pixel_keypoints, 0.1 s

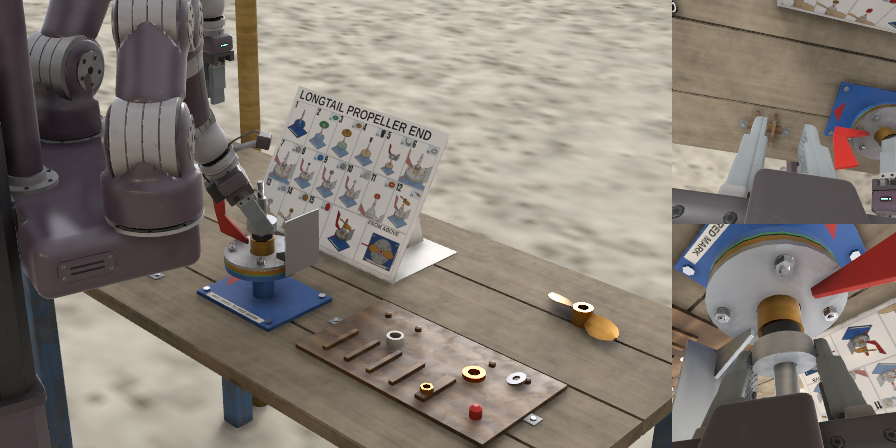R -135 -8 1907, 48 73 48, -25 -41 88, 53. L -242 -250 2059, 0 91 42, 71 30 -64, 30. Base. Camera 945, 0 -91 -42

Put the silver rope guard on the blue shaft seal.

R389427502428513505421491500 L371216500 B500500500
